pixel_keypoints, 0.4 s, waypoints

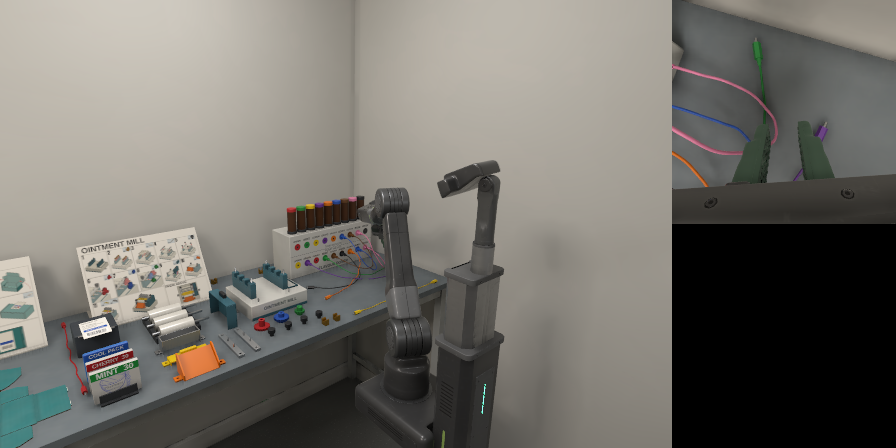R 239 98 1890, 23 75 62, 87 13 -48, 24. Base. Camera 732, -1 -96 -27

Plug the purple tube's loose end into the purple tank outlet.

R549525502555554496562559488 B500500500
